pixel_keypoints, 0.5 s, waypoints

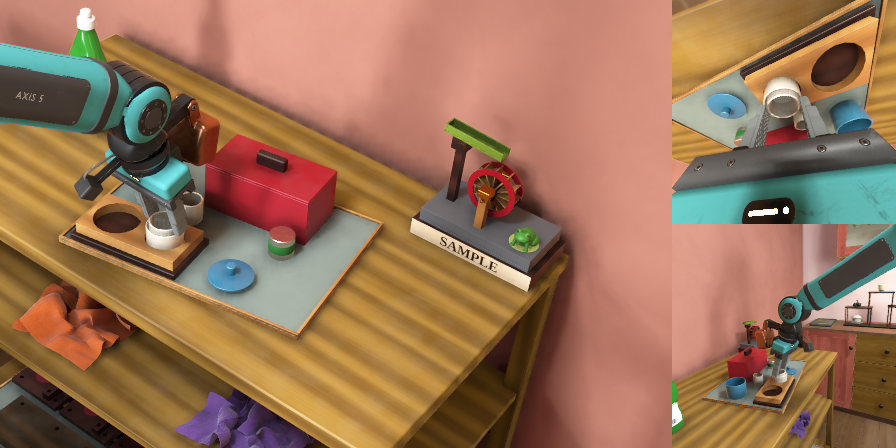R -233 -10 1526, 8 61 79, -79 -44 42, 44. Camera 1032, 9 -78 -62

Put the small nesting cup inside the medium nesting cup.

R310401499350506497309469501
